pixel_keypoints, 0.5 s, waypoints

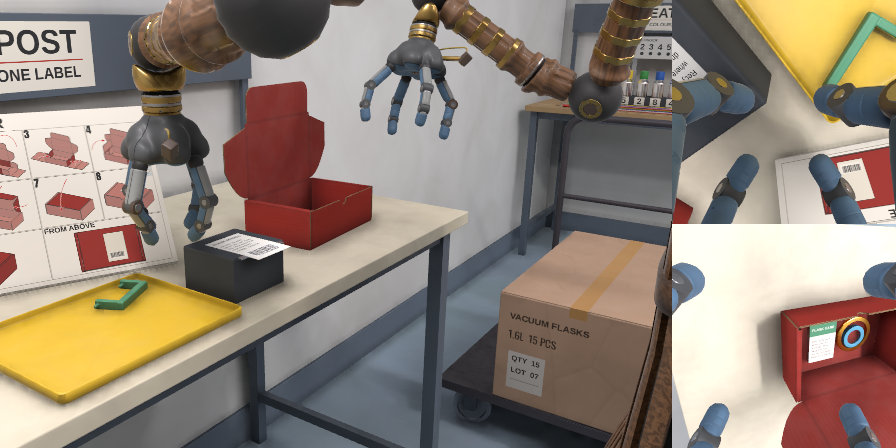R 151 -218 1432, -19 98 -1, -95 -18 -24, 159, tips 0 -89 179, 89 0 179, 0 89 179, -89 0 179. L -263 3 1058, 0 96 30, -46 26 -85, 70, tips 0 45 179, 45 0 179, 0 -45 179, -45 0 179. Base. Camera 1264, 0 -96 -29

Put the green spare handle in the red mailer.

R579267500607361500528333499t500500500i500500500m500500500r500500500 L284416439261542449322523434t500500500i500500500m500500500r500500500 B500500500
